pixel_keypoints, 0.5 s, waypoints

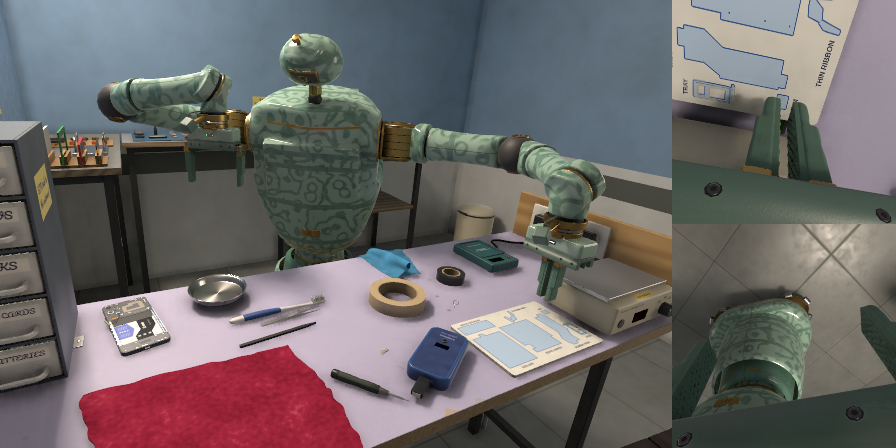R -287 -108 971, -6 94 34, -99 -10 12, 110. L 405 130 778, -5 94 33, -43 -32 84, 8. Base. Camera 419, 5 -94 -34

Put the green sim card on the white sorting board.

R378355501406435500355428500 L719532512700613508710621515
